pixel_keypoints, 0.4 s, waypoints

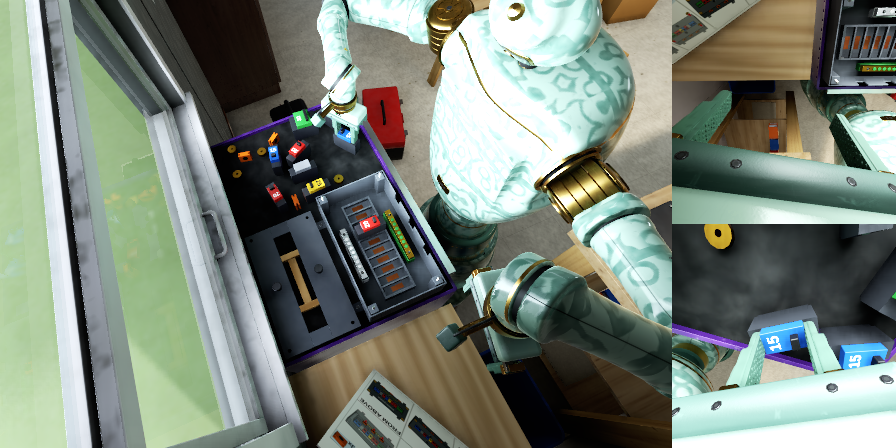R 28 -251 1029, 8 40 91, -82 -49 29, 43. L 228 157 573, 9 39 91, -16 -90 40, 110. Base. Camera 907, -8 -40 -91

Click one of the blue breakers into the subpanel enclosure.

R509317427519374434505356436 L671629500 B500500500
